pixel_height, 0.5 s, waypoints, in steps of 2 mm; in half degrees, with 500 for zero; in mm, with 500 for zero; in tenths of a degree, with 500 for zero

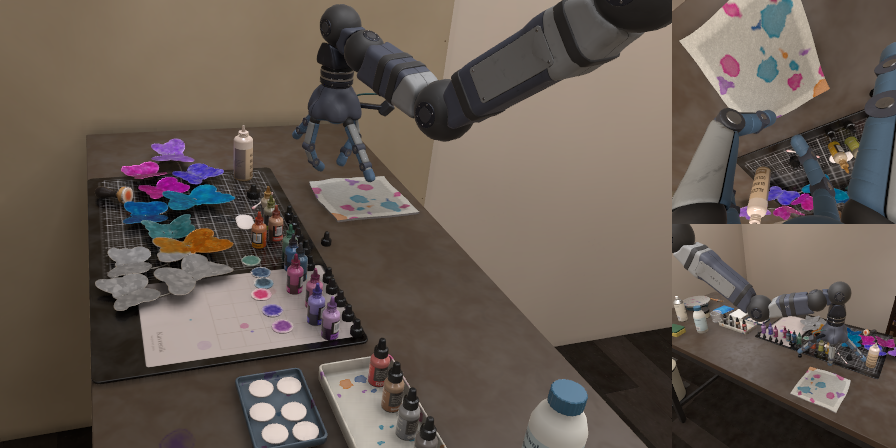R 26 501 1182, 0 100 0, -80 0 -60, 31, tips 0 -24 147, 115 0 129, 0 23 146, -115 0 129. Base. Camera 1489, 3 47 88, 100 -7 0

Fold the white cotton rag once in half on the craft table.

R329160494500500500501i500500500m500501500r500500500 B498496509
